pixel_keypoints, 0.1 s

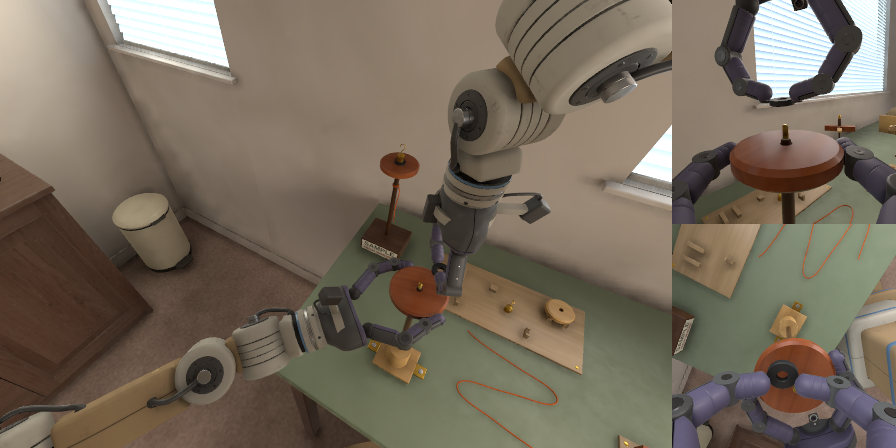R 141 66 426, 1 69 73, -10 72 -68, 17, tips 0 -18 130, 0 16 131. L 119 98 449, 95 -31 10, 29 69 -66, 76, tips 0 48 146, 0 -44 147. Base. Head -12 46. Camera 655, 0 -69 -72

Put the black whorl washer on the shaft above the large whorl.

R607490490584571480585592503t500505497i500491496 L503640502593636515568567492t500474496i500536492 B500500500
